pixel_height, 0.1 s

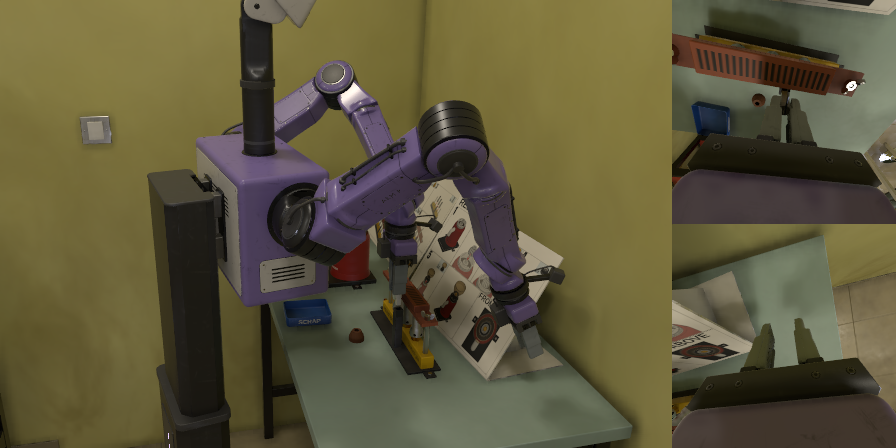R 386 682 1126, 40 91 8, 18 0 -98, 30. L 144 658 1324, 0 100 0, 24 0 -97, 13. Base. Camera 814, 1 36 93, 100 -1 0

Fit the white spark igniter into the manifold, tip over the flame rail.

R529344132 L397288150500500500487 B500500500
